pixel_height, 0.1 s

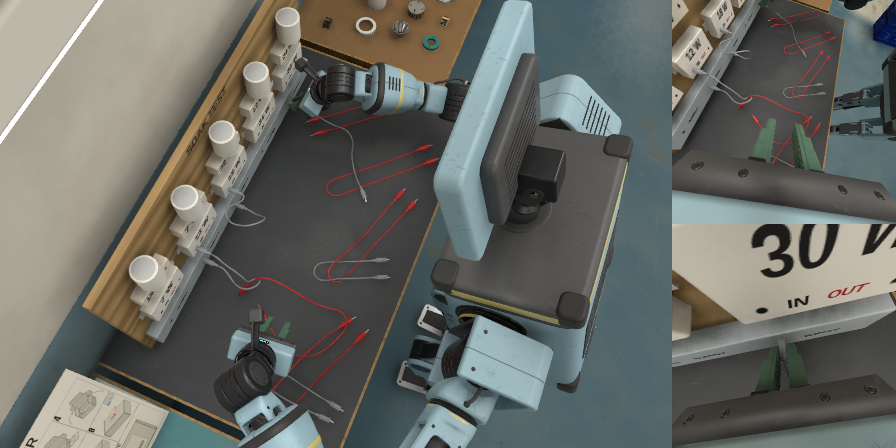R -90 1373 878, -55 80 24, 39 -1 92, 11. L -99 1154 239, 18 77 61, 95 2 -30, 24. Base. Camera 1446, 1 93 36, 100 -1 0

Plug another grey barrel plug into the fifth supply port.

R295103074500500500513 L276325292 B500500500
